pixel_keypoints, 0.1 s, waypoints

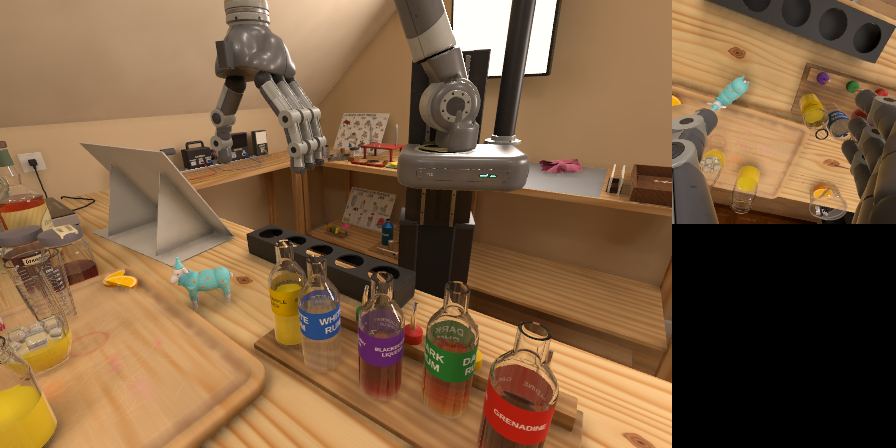R -115 -114 526, 4 93 37, 91 12 -40, 139, tips 0 -83 177, 30 80 179, 0 80 179, -30 80 179. Base. Camera 373, -3 -93 -37

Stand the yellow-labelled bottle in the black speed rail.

R422286473413404497452420451t500515499i500475499m500475499r500475499 B501500500
